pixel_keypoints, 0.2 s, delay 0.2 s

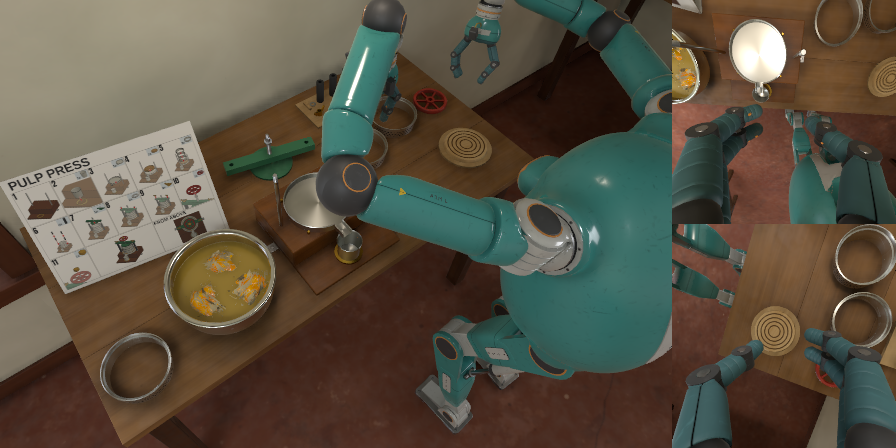R 356 -397 1317, -14 81 57, -85 -39 35, 45, tips 0 -32 146, 12 31 147, -12 31 147. L 74 -209 1018, -2 55 83, 79 -50 35, 47, tips 0 32 146, 12 -31 147, -12 -31 147. Base. Camera 1104, 2 -56 -83

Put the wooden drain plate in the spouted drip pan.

R646207500645282499619270501t500500500i500500500m500500500 L540277500546338499523356501t500500500i500500500m500500500 B500455500
